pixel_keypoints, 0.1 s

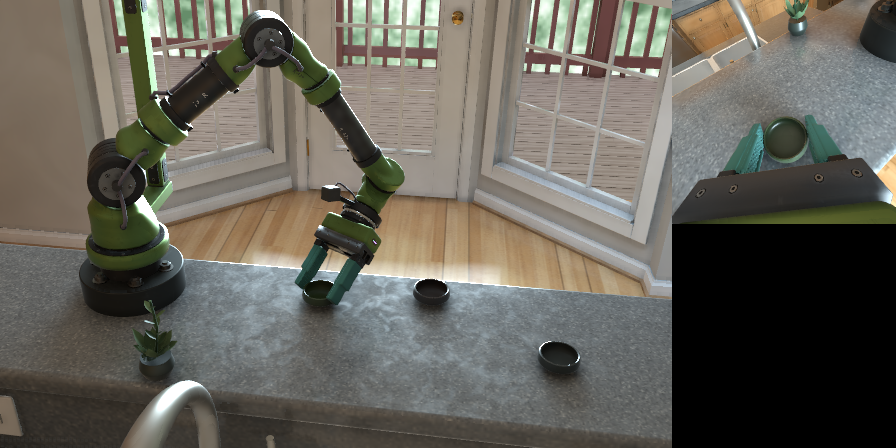R -28 105 1207, -50 84 -24, -78 -30 55, 58. Camera 706, 0 -87 -49

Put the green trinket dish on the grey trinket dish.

R519480488501583489469564484
